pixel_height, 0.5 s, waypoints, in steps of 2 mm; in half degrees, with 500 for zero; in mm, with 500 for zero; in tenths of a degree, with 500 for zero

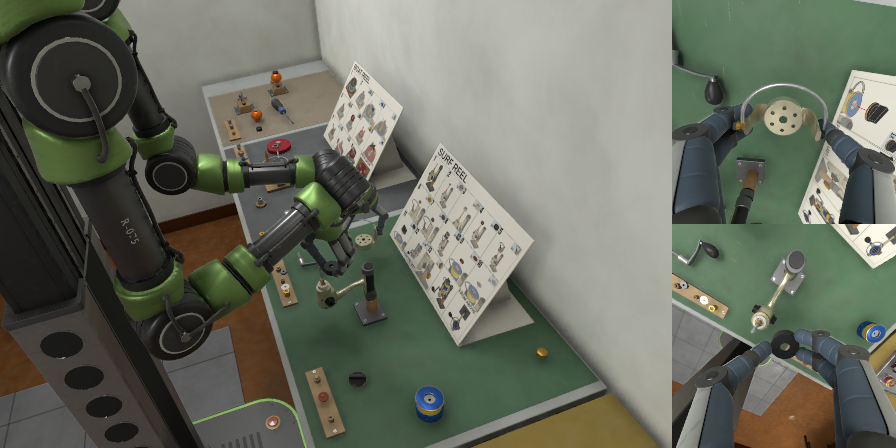R -86 715 765, 6 100 4, 84 -3 -54, 24, tips 0 -21 145, 12 20 147, -12 20 147. L -17 859 1018, 0 100 0, 94 0 33, 69, tips 0 44 145, 12 -42 147, -12 -42 147. Base. Camera 1725, -6 62 78, 99 10 0

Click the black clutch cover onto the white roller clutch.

R316256501495494507485t500508498i500493498m500493498 L362234433500500500485t500492499i500509499m500508499 B500500500
